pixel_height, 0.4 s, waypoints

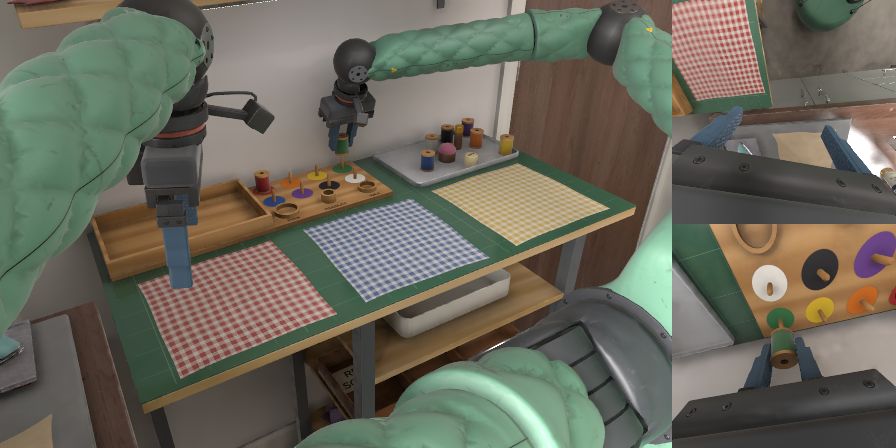R -8 498 1169, -17 94 30, -88 0 -48, 31. L -173 322 500, -8 100 -1, 17 0 -99, 110. Base. Camera 574, -2 52 85, 100 4 0

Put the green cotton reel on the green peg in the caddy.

R340146066500500500496 L184242253500500500500 B500500500
